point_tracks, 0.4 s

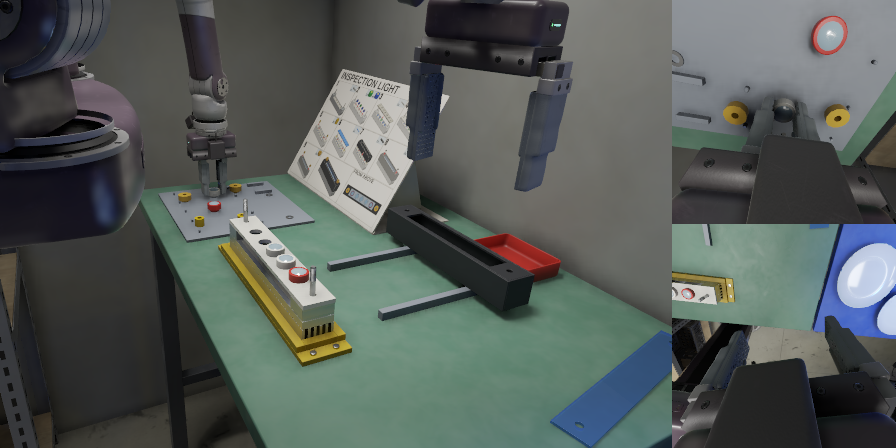R 114 -56 432, -5 92 39, 71 31 -63, 94. L -272 -80 1140, -5 92 39, -87 15 -46, 26. Base. Camera 405, 5 -92 -39
0: (495.3, 2.1, 0.385)
1: (416.1, 142.8, 0.468)
2: (535.2, 173.7, 0.397)
10: (210.1, 133.8, 1.093)
11: (202.3, 188.4, 1.130)
12: (222.7, 185.9, 1.151)
base: (0.000, 0.000, 0.000)

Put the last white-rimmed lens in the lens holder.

0: (495.4, 2.1, 0.385)
1: (415.9, 142.7, 0.469)
2: (535.4, 173.8, 0.396)
10: (209.8, 128.3, 1.088)
11: (208.0, 182.6, 1.131)
12: (216.9, 181.6, 1.140)
